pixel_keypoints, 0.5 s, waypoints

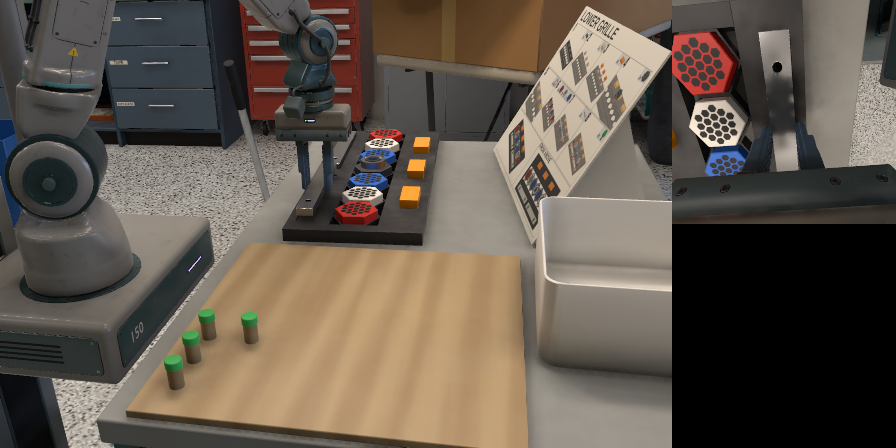R -30 -69 1143, 5 91 41, -98 -3 18, 25. Camera 1276, -5 -91 -41

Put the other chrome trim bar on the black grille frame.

R475337506486446507474446503
